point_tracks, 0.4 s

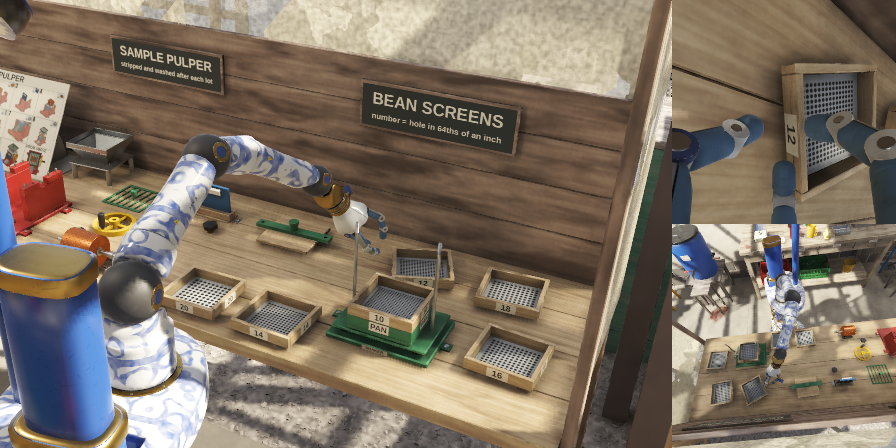R 95 46 2004, 56 58 59, 74 -3 -67, 34, tips 0 -25 147, 22 12 147, -22 13 146. Base. Camera 1859, 3 -88 -47
0: (346.6, 213.1, 1.933)
1: (364.8, 241.5, 2.022)
2: (381.7, 241.3, 1.986)
3: (0.000, -0.025, 0.147)
4: (0.022, 0.012, 0.147)
5: (-0.022, 0.013, 0.146)
base: (0.000, 0.000, 0.000)

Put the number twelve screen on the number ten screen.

0: (346.3, 213.0, 1.934)
1: (364.6, 241.5, 2.023)
2: (381.4, 241.2, 1.986)
3: (0.000, -0.025, 0.146)
4: (0.022, 0.013, 0.147)
5: (-0.022, 0.013, 0.147)
base: (-0.056, -0.048, 0.001)
